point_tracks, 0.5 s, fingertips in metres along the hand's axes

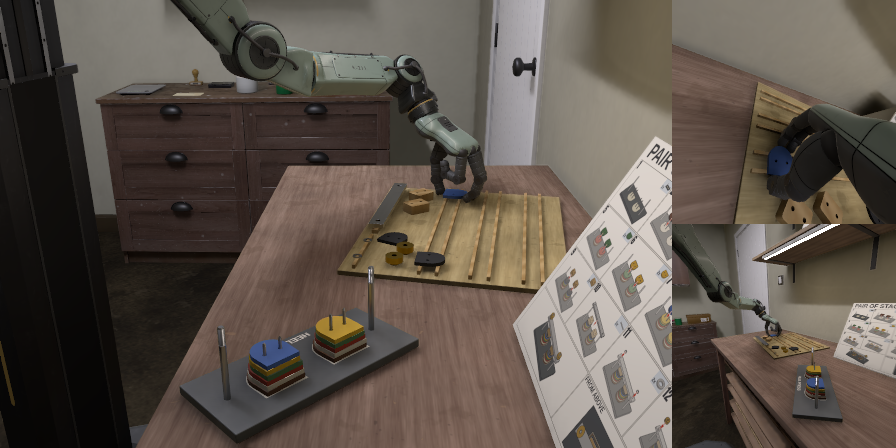R 251 -72 1379, 3 94 35, 77 20 -60, 51, tips 20 21 149, 31 92 150, 8 91 150, -13 49 80. Base. Camera 452, -2 -94 -35
0: (456.5, 132.8, 1.337)
1: (439.7, 186.2, 1.400)
2: (469.5, 191.9, 1.358)
3 thumb: (0.020, 0.021, 0.149)
4 index: (0.031, 0.092, 0.150)
5 middle: (0.008, 0.091, 0.150)
6 ring: (-0.013, 0.049, 0.080)
base: (0.000, 0.000, 0.000)

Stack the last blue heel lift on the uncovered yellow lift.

0: (456.5, 132.8, 1.337)
1: (443.7, 186.9, 1.394)
2: (465.2, 191.1, 1.363)
3 thumb: (0.020, 0.025, 0.148)
4 index: (0.031, 0.086, 0.150)
5 middle: (0.008, 0.086, 0.149)
6 ring: (-0.013, 0.048, 0.080)
